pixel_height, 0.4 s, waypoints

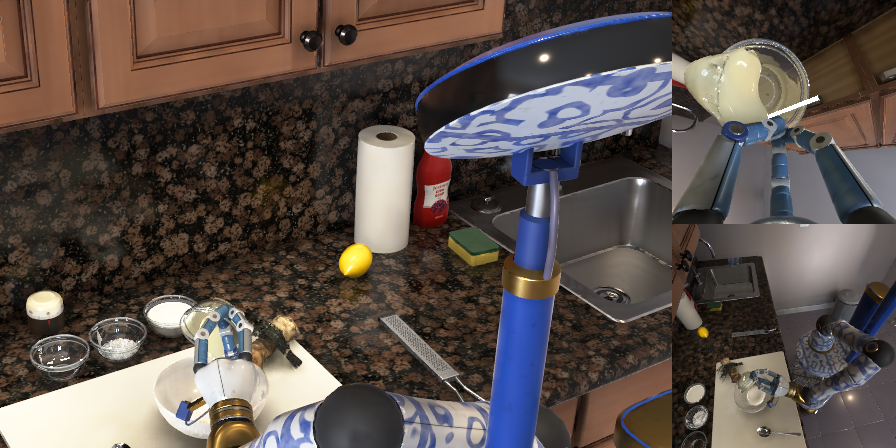R -141 887 1369, -16 -43 89, -22 -86 -46, 4, tips 0 -7 144, -9 8 142, -11 -2 146. Camera 1100, 1 47 88, 100 -3 0

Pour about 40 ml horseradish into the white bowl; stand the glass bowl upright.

R219315213499500500523t498516491i485478480m538496473
